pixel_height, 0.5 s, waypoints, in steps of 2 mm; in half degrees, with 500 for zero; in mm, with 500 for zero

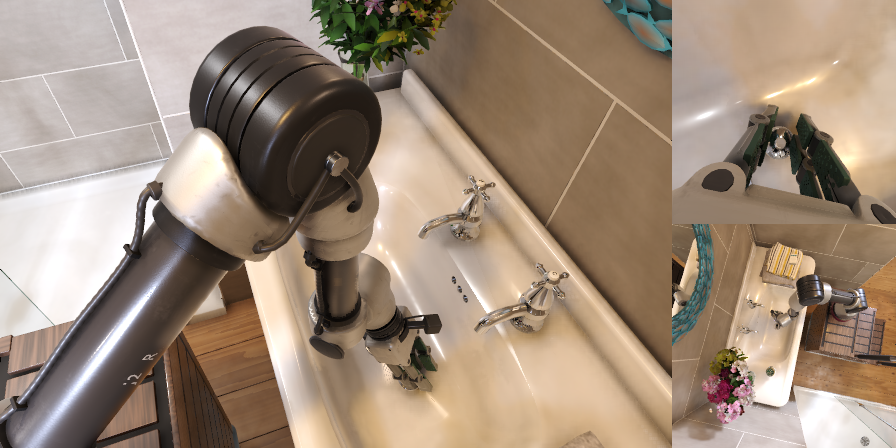R 153 790 326, 47 86 -18, -38 1 -93, 27. Camera 1522, 1 76 65, 100 -1 0

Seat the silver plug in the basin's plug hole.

R417371366500500500473
